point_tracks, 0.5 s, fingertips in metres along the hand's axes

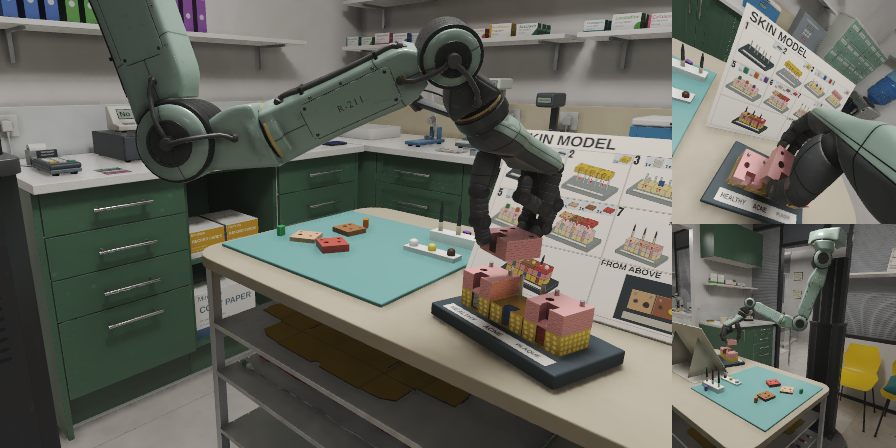R 237 9 703, -1 96 27, 95 -8 31, 51, tips 20 20 149, 31 89 150, 8 89 150, -13 51 67. Base. Camera 347, 1 -96 -27
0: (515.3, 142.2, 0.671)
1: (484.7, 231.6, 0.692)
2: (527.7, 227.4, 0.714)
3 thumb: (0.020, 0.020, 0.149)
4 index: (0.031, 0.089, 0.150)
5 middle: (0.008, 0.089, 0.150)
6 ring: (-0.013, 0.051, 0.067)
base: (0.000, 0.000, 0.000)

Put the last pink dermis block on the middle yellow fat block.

0: (529.0, 164.4, 0.663)
1: (504.2, 254.7, 0.682)
2: (534.0, 249.0, 0.707)
3 thumb: (0.021, 0.040, 0.146)
4 index: (0.030, 0.079, 0.149)
5 middle: (0.008, 0.078, 0.147)
6 ring: (-0.013, 0.051, 0.068)
